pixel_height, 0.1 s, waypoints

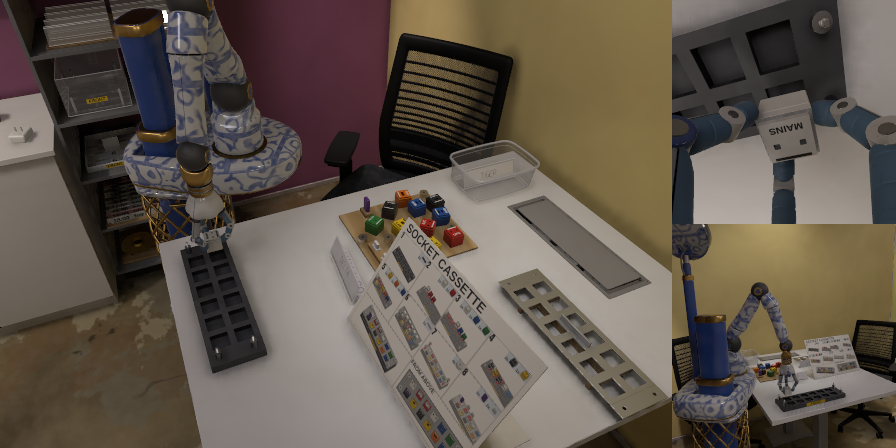R -336 868 990, -1 100 -1, 39 1 92, 42, tips 0 -30 146, 26 15 147, -24 14 146. Base. Camera 962, -1 64 77, 100 2 0

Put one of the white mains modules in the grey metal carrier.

R214243069501497502486t500513496i485488493m514492494 B500500500
